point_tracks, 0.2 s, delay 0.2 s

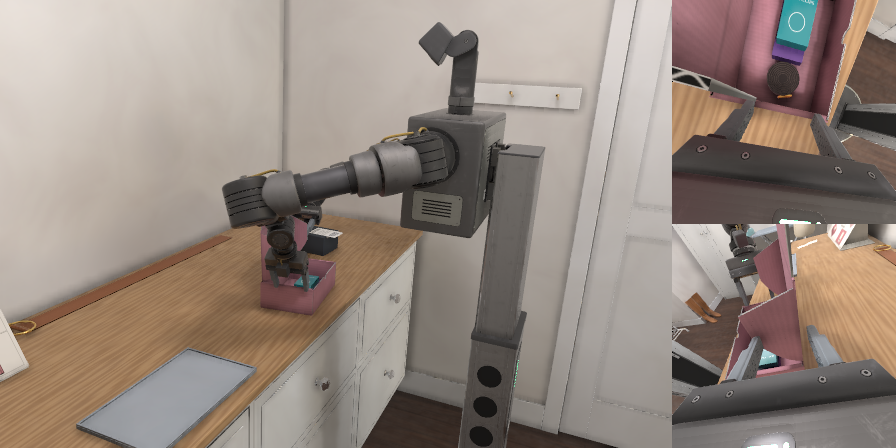R -132 24 1812, -27 60 -75, -96 -11 25, 62. L -128 174 1579, 8 75 66, 97 11 -23, 79. Base. Camera 708, 4 -96 -28
0: (305.9, 209.0, 1.902)
1: (306.6, 231.8, 1.802)
2: (283.0, 228.8, 1.822)
10: (284.5, 253.7, 1.500)
11: (306.9, 285.8, 1.568)
12: (274.0, 281.3, 1.591)
base: (0.000, 0.000, 0.000)

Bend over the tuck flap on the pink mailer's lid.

0: (305.9, 185.1, 1.902)
1: (305.1, 211.6, 1.820)
2: (287.1, 209.8, 1.836)
10: (284.7, 255.8, 1.503)
11: (306.9, 288.2, 1.569)
12: (274.0, 283.4, 1.593)
